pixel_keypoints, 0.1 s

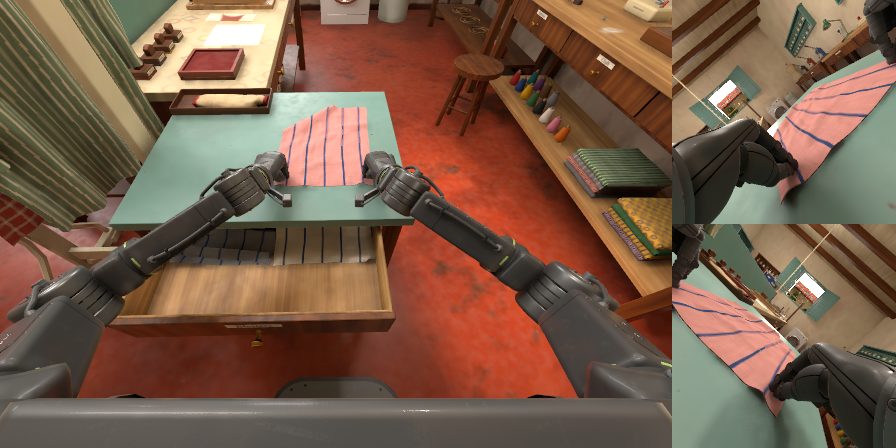R 83 -123 667, -8 15 98, -17 -98 14, 0, tips 13 40 105, 21 41 105, 5 40 106, -9 36 47, -18 35 43. L -132 -123 668, 8 15 98, -17 98 -14, 0, tips 12 -38 103, 20 -39 105, 4 -40 106, -8 -36 47, -19 -35 43. Base. Head 0 54. Camera 1285, 0 -58 -81

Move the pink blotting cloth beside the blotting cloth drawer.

R543397504532432503531420503t501511496i497493497m500493496r500500500l500500500 L432397503447432503448420503t501493497i498505498m501505498r500500500l500500500 B488509500 E501500
